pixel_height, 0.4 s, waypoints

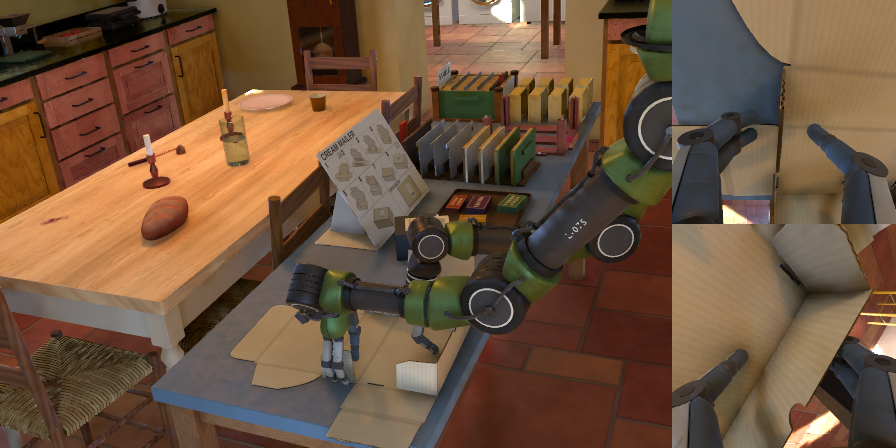R 144 874 1339, 43 88 19, 84 -47 27, 79, tips 0 -48 145, 12 48 147, -12 47 147. L -72 875 1261, 8 100 3, 41 -6 91, 54, tips 0 34 146, 12 -35 147, -12 -37 147. Base. Camera 915, -4 41 91, 99 11 0

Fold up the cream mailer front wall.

R452336030501500496530t500470494i500500500m500500500 L341364039499500495483t500491500i500509500m500509500 B500500500
